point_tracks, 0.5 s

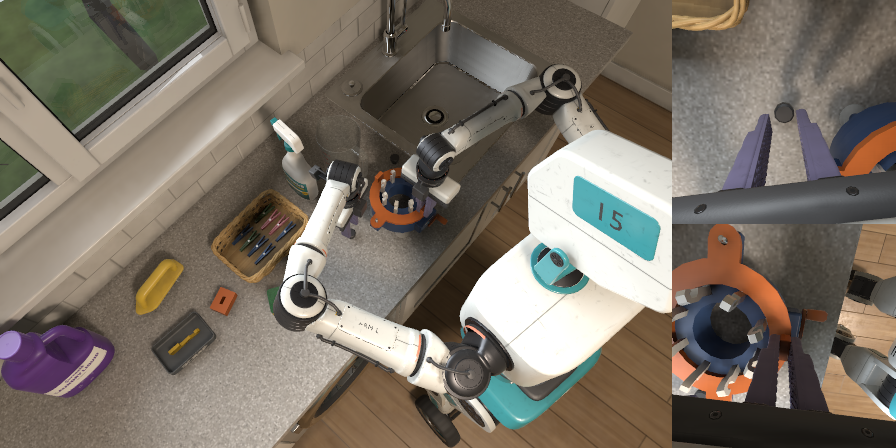R 221 -38 1219, 8 42 91, 74 59 -33, 11. L 36 7 1260, 8 42 91, 48 -81 34, 29. Base. Camera 1211, -8 -42 -91
0: (428.1, 184.6, 1.110)
1: (418.6, 204.4, 1.224)
2: (428.6, 211.6, 1.214)
10: (346.4, 204.8, 1.151)
11: (353.3, 218.0, 1.268)
12: (344.4, 233.6, 1.252)
base: (0.000, 0.000, 0.000)

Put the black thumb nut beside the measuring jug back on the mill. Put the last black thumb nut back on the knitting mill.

0: (428.2, 184.7, 1.110)
1: (415.6, 202.2, 1.227)
2: (431.7, 213.9, 1.210)
10: (346.4, 204.8, 1.151)
11: (353.4, 218.0, 1.268)
12: (344.4, 233.6, 1.252)
